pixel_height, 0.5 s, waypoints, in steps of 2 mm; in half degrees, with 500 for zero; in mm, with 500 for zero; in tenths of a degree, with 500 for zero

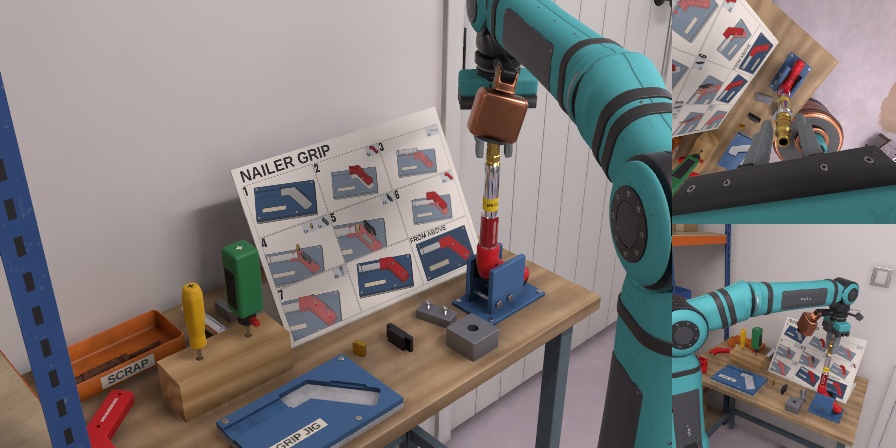R 220 557 1209, 0 100 0, 100 0 -4, 32. Base. Camera 1615, -2 49 87, 100 4 0

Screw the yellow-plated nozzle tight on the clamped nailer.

R493148529500502500468 B500500500
